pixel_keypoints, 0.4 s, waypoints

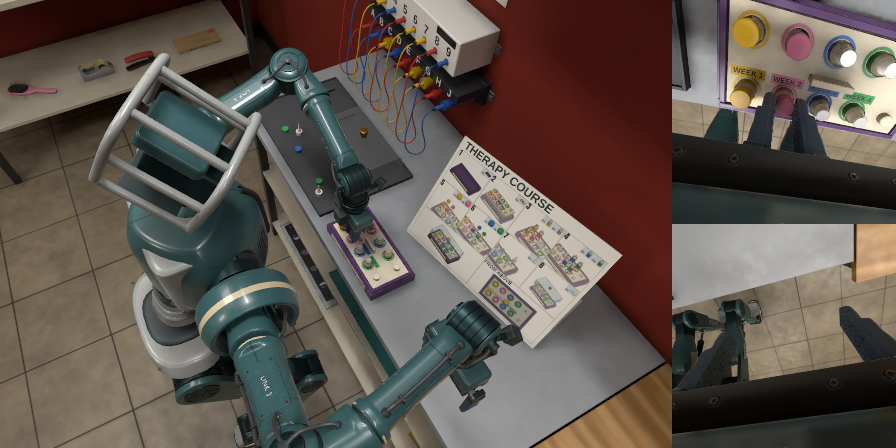R 195 264 896, 0 56 83, 45 74 -50, 110. L 42 22 1280, 0 56 83, 46 74 -50, 19. Base. Camera 1937, 0 -56 -83

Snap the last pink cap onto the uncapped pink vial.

R622686499 L517466495518515497513503493 B500500500
